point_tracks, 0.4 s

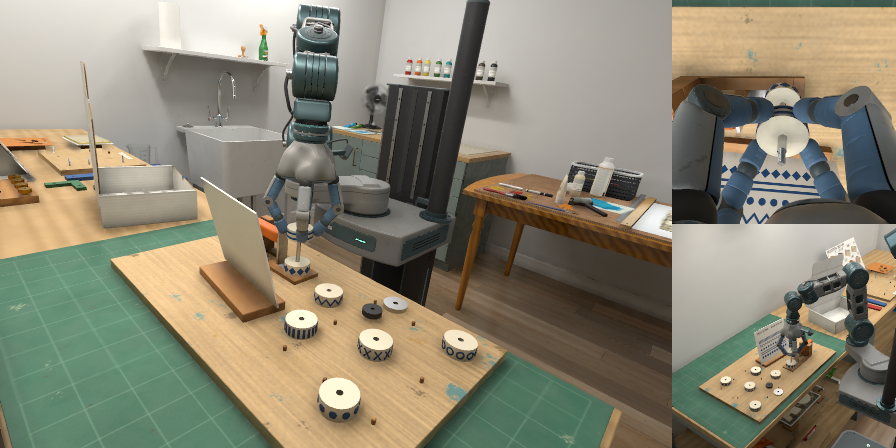R -60 5 716, -10 93 35, 1 35 -94, 41, tips 0 -26 155, 25 0 156, 0 34 156, -36 0 157. Base. Camera 374, 10 -93 -34
0: (307.5, 161.9, 0.674)
1: (303.7, 220.1, 0.745)
2: (301.4, 231.8, 0.688)
3: (0.000, -0.026, 0.155)
4: (0.025, 0.000, 0.156)
5: (0.000, 0.034, 0.156)
6: (-0.036, 0.000, 0.157)
base: (0.000, 0.000, 0.000)

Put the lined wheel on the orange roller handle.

0: (305.7, 187.7, 0.692)
1: (301.9, 243.7, 0.755)
2: (300.1, 253.7, 0.712)
3: (0.000, -0.007, 0.146)
4: (-0.006, 0.002, 0.138)
5: (-0.001, -0.002, 0.137)
6: (0.002, 0.002, 0.137)
base: (0.000, 0.000, 0.001)
